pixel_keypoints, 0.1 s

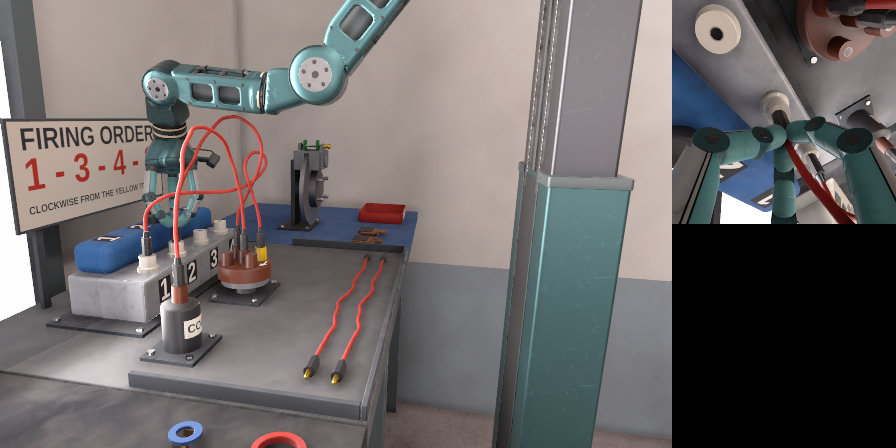R -294 -6 866, 7 100 -6, 30 -8 -95, 3, tips 0 -7 147, 10 6 150, -9 5 149. Base. Camera 1130, 2 -98 -22

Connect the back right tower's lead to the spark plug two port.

R336395500339492496339491502t500507497i483490489m516491490 B500500500
